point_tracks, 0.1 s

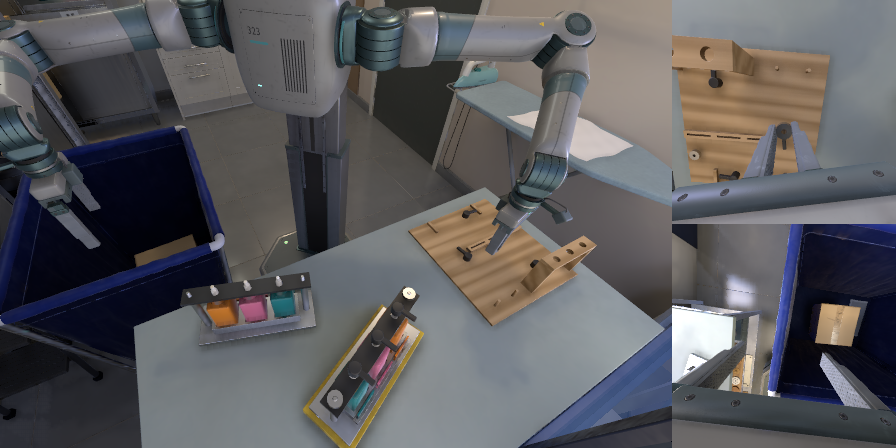R -602 -2 747, -1 67 74, -46 -66 59, 128. L 442 62 841, -1 67 74, -77 47 -43, 25. Base. Camera 789, 1 -67 -74
0: (59.1, 185.2, 0.658)
1: (90.9, 243.3, 0.704)
2: (91.6, 203.6, 0.791)
10: (513.0, 215.6, 0.752)
11: (489.3, 249.4, 0.832)
12: (498.1, 241.2, 0.851)
base: (0.000, 0.000, 0.000)

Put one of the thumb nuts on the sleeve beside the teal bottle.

0: (58.9, 185.2, 0.658)
1: (90.7, 243.3, 0.704)
2: (91.5, 203.6, 0.791)
10: (500.6, 217.5, 0.703)
11: (477.3, 252.8, 0.783)
12: (485.3, 244.7, 0.802)
